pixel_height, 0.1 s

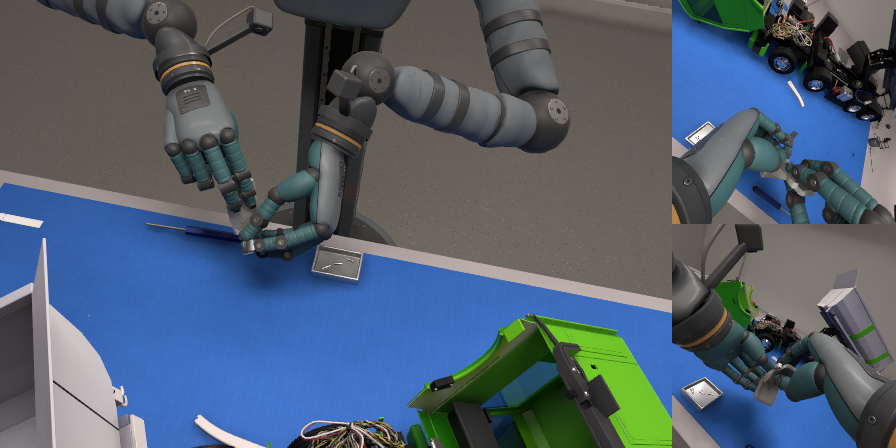R -54 618 562, 35 82 -45, 12 -52 -85, 0, tips 16 38 123, 24 52 125, 7 53 124, -10 43 56, -22 42 51. L -40 647 532, -86 43 -27, -47 -49 74, 0, tips 15 -45 122, 21 -56 126, 1 -53 126, -14 -51 123, -27 -49 110. Camera 747, 7 76 65, 100 -9 0

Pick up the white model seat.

R241207117501500500500t507544471i493476487m498478486r500500500l500500500 L246227107500502502501t507460471i497529484m504515492r503509496l499499500
